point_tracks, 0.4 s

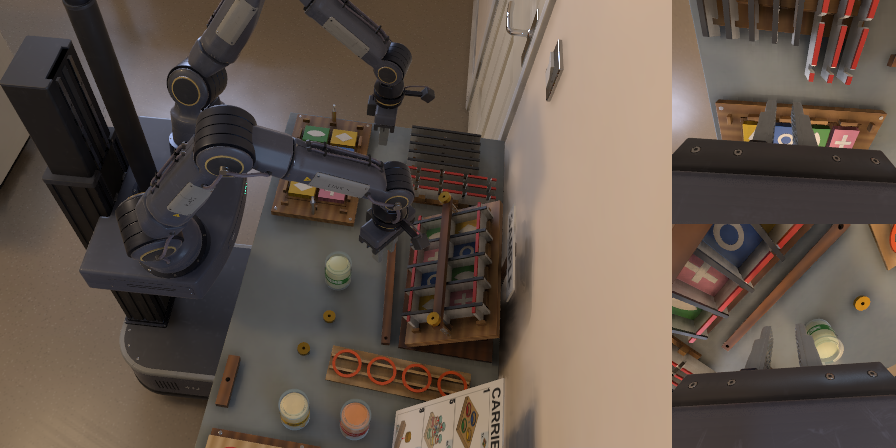R 99 56 1301, -1 55 83, -72 57 -39, 26. L 115 -211 1511, -2 57 82, -17 81 -57, 17. Base. Camera 1245, 1 -55 -83
0: (387.6, 217.5, 1.201)
1: (390.4, 243.4, 1.310)
2: (374.9, 256.5, 1.292)
10: (387.4, 98.8, 1.413)
11: (381.8, 141.0, 1.501)
12: (383.8, 129.8, 1.522)
base: (0.000, 0.000, 0.000)

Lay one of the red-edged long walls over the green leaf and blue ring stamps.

0: (387.7, 217.4, 1.201)
1: (390.4, 243.3, 1.310)
2: (374.9, 256.4, 1.292)
10: (427.9, 112.7, 1.391)
11: (420.2, 154.3, 1.480)
12: (421.8, 142.5, 1.501)
